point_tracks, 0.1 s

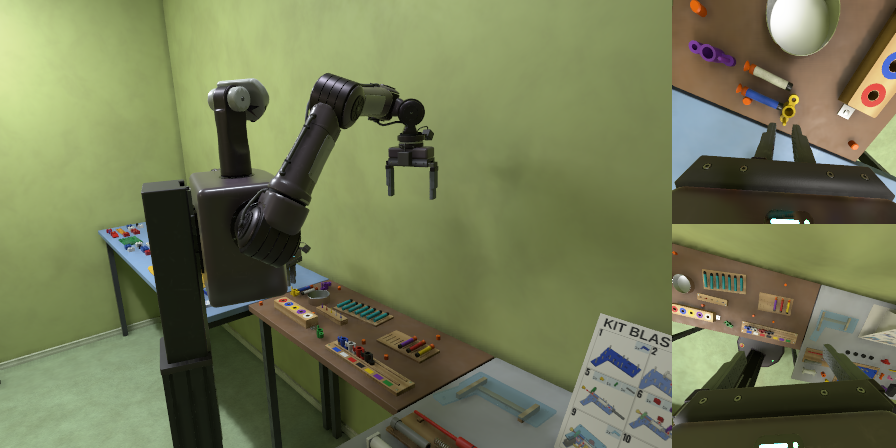R 199 -82 1260, 5 96 26, 82 11 -57, 110. L -178 226 1869, 6 97 25, -56 24 -80, 22. Base. Camera 741, -5 -97 -26
0: (410.0, 146.2, 1.229)
1: (388.8, 190.2, 1.297)
2: (433.4, 193.7, 1.223)
10: (287.1, 251.6, 1.839)
11: (286.2, 282.5, 1.852)
12: (292.9, 278.9, 1.886)
base: (0.000, 0.000, 0.000)

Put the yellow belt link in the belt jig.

0: (410.0, 146.3, 1.229)
1: (388.8, 190.2, 1.297)
2: (433.4, 193.8, 1.223)
10: (287.4, 253.4, 1.840)
11: (286.5, 284.3, 1.854)
12: (293.2, 280.6, 1.887)
